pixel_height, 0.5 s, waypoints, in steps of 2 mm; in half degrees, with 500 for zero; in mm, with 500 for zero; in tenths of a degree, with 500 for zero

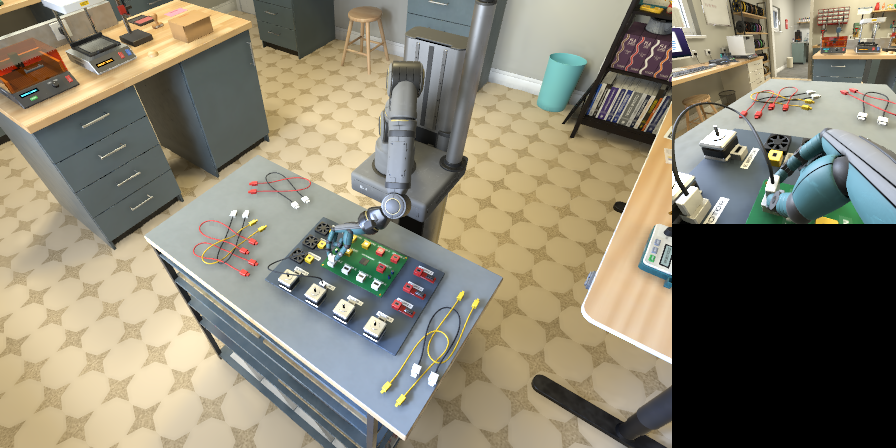R -50 852 678, -41 70 -58, -77 7 63, 4, tips 9 28 104, 13 52 105, 6 38 53. Base. Camera 1758, -4 73 68, 100 5 0

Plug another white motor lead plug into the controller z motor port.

R332255452503503498496t505528487i505475488 B500500500
